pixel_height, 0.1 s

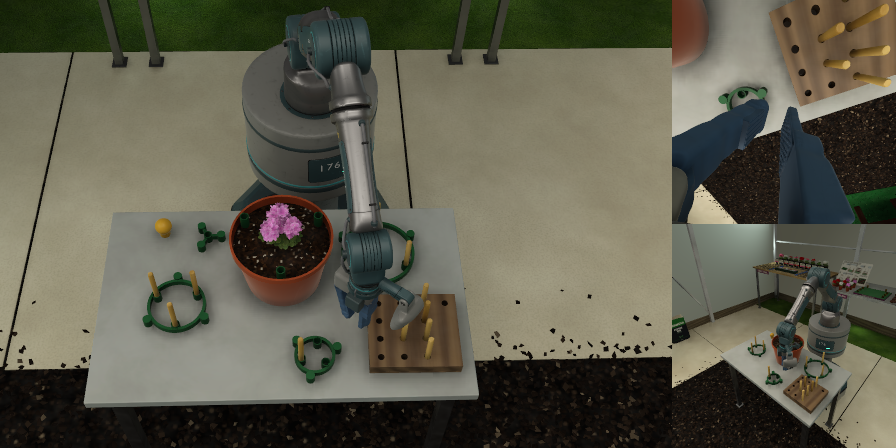R 80 1489 823, -1 100 0, 81 1 -58, 19. Base. Camera 1657, 1 82 58, 100 -2 0

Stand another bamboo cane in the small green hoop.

R388314163500500499500 B500500500
